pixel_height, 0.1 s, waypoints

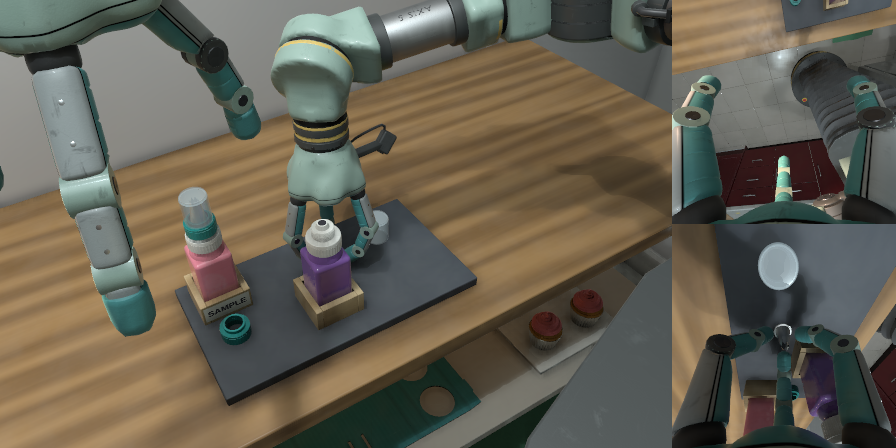R -33 517 530, 1 99 -11, 12 -11 -99, 29, tips 0 -23 147, 20 11 147, -20 11 146. L -120 185 239, 0 100 0, 67 0 74, 142, tips 0 82 147, 71 -41 147, -71 -41 147. Base. Camera 562, -4 67 74, 100 5 0

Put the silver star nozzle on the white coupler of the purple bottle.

R331252036500500500499t500500500i500500500m500500500 L120186377500500500500 B500500500
